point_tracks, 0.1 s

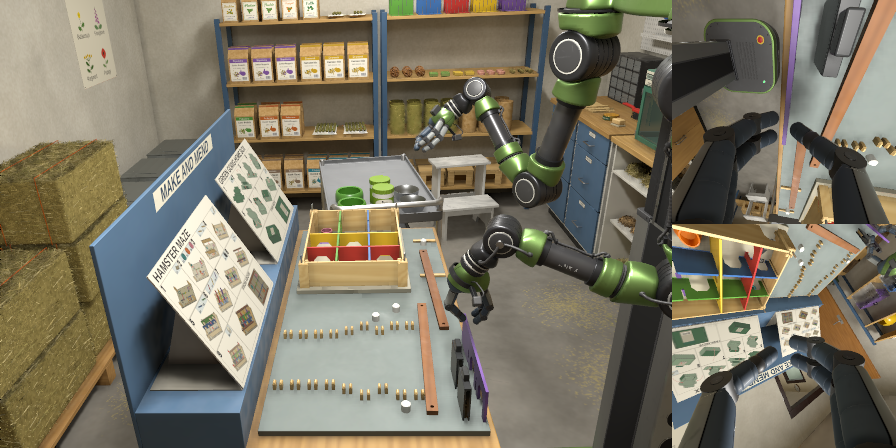R 254 -233 1647, -61 73 -31, 46 1 -89, 12, tips 0 -15 145, 12 14 146, -12 14 147. L 308 211 1276, 15 80 57, -99 10 12, 12, tips 0 15 146, 12 -14 146, -12 -14 147. Base. Camera 1710, -4 -91 -40
0: (442.3, 117.9, 1.684)
1: (416.9, 145.5, 1.661)
2: (423.3, 144.1, 1.632)
3: (0.000, -0.015, 0.145)
4: (0.012, 0.014, 0.146)
5: (-0.012, 0.014, 0.147)
10: (467.4, 275.6, 1.207)
11: (461.0, 315.0, 1.278)
12: (475.2, 314.0, 1.274)
13: (0.000, 0.015, 0.146)
14: (0.012, -0.014, 0.146)
15: (-0.012, -0.014, 0.147)
base: (0.000, 0.000, 0.000)

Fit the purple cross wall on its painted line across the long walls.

0: (442.3, 117.9, 1.684)
1: (416.9, 145.5, 1.661)
2: (423.4, 144.1, 1.632)
5: (-0.012, 0.014, 0.146)
10: (467.3, 276.6, 1.207)
11: (460.9, 316.0, 1.278)
12: (475.3, 315.0, 1.274)
14: (0.012, -0.015, 0.147)
15: (-0.012, -0.015, 0.147)
